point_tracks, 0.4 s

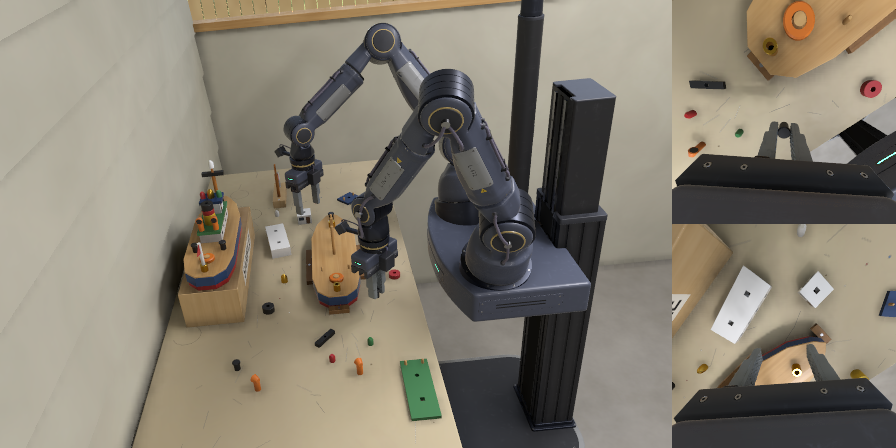R -79 -55 1687, 8 85 51, 60 -46 66, 63. L 94 153 1378, 8 86 51, 66 -42 62, 17. Base. Camera 914, -8 -86 -51
0: (302.3, 165.4, 1.625)
1: (297.7, 210.2, 1.659)
2: (316.2, 197.4, 1.714)
10: (373.2, 245.7, 1.317)
11: (380.4, 285.4, 1.389)
12: (370.5, 293.2, 1.366)
base: (0.000, 0.000, 0.000)

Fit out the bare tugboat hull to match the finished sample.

0: (278.6, 176.6, 1.621)
1: (269.7, 219.1, 1.668)
2: (298.5, 210.1, 1.698)
10: (353.2, 222.1, 1.386)
11: (358.9, 262.5, 1.454)
12: (353.6, 266.3, 1.442)
